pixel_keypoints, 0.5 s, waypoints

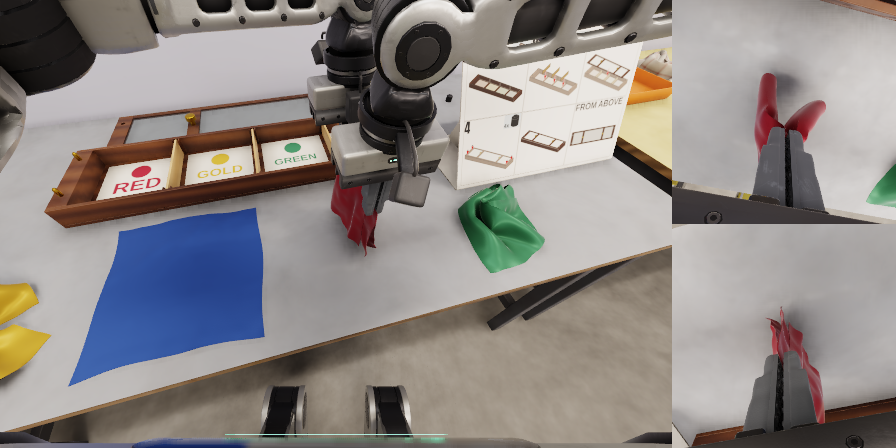R 51 -27 364, -3 53 85, -97 20 -16, 3. L 24 -106 427, 3 69 72, 97 -21 16, 2. Base. Head 0 52. Camera 413, 0 -61 -79

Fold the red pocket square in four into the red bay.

R555335452543452464530455466 L516257462519384469509387471 E501500
